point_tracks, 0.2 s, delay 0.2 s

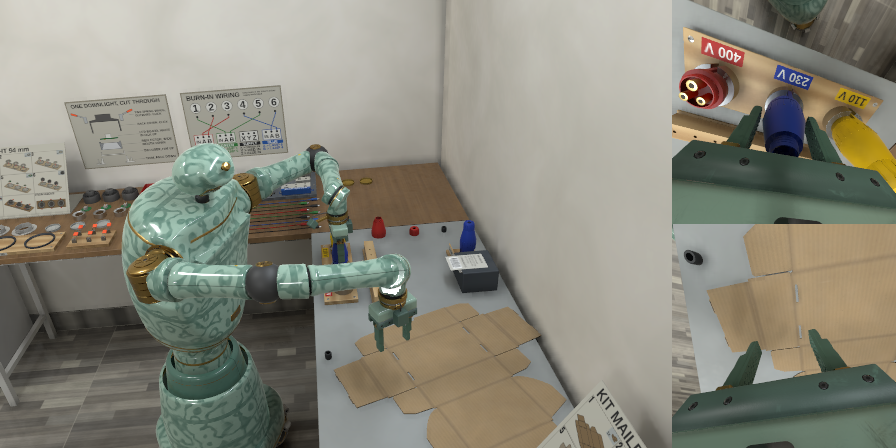R 142 288 1368, 6 87 49, 88 -28 39, 66. L 12 94 1785, 6 87 49, -16 -48 86, 60. Base. Camera 1045, -6 -87 -49
0: (391.7, 300.6, 1.309)
1: (377.6, 345.5, 1.351)
2: (406.7, 332.8, 1.385)
10: (336.5, 219.8, 1.726)
11: (336.7, 245.6, 1.820)
12: (340.7, 258.6, 1.751)
base: (0.000, 0.000, 0.000)

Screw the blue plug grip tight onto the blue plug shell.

0: (391.6, 300.5, 1.309)
1: (377.5, 345.5, 1.351)
2: (406.6, 332.8, 1.385)
10: (336.4, 220.0, 1.726)
11: (337.2, 247.3, 1.812)
12: (339.9, 257.1, 1.760)
